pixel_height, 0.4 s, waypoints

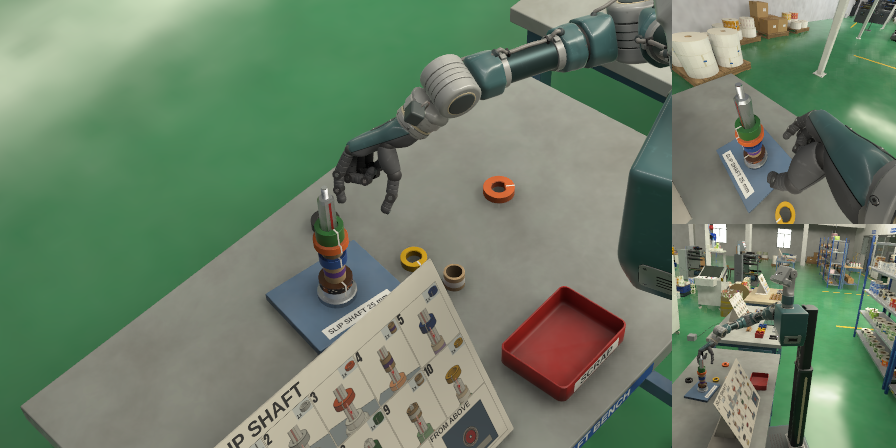R -58 1230 1194, -18 86 -47, -93 1 38, 37, tips 15 11 124, 15 83 125, 6 44 74, -10 40 66, -21 39 59. Base. Camera 1396, -6 73 68, 100 8 0

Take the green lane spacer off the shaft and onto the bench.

R336203183500500500501t500500500i500500500m500500499r500500499l500500500 B500500500
